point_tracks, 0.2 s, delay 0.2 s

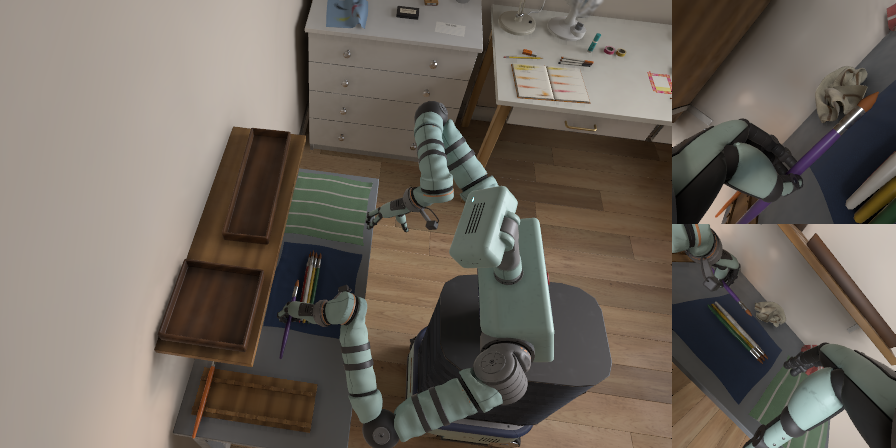R 139 9 1343, -3 55 83, -99 -12 4, 81, tips 13 -10 103, 18 89 104, 3 90 105. L -122 250 1323, -39 47 79, 91 32 26, 7, tips 13 -29 104, 18 -48 105, 3 -49 105. Base. Camera 2111, 4 -55 -83
0: (392.5, 199.9, 1.243)
1: (405.3, 228.4, 1.341)
2: (368.1, 224.1, 1.345)
3: (0.013, -0.010, 0.103)
4: (0.018, 0.089, 0.104)
5: (0.003, 0.090, 0.105)
10: (304.1, 301.3, 1.228)
11: (293.6, 318.4, 1.327)
12: (284.1, 315.7, 1.320)
13: (0.013, -0.029, 0.104)
14: (0.018, -0.048, 0.105)
15: (0.003, -0.049, 0.105)
base: (0.000, 0.000, 0.000)

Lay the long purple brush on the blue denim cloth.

0: (392.5, 199.8, 1.244)
1: (405.3, 228.3, 1.342)
2: (368.1, 224.0, 1.345)
10: (319.1, 275.6, 1.273)
11: (306.3, 293.4, 1.370)
12: (299.5, 291.3, 1.365)
13: (0.014, -0.040, 0.101)
14: (0.017, -0.042, 0.103)
15: (0.003, -0.046, 0.104)
base: (0.000, 0.000, -0.001)
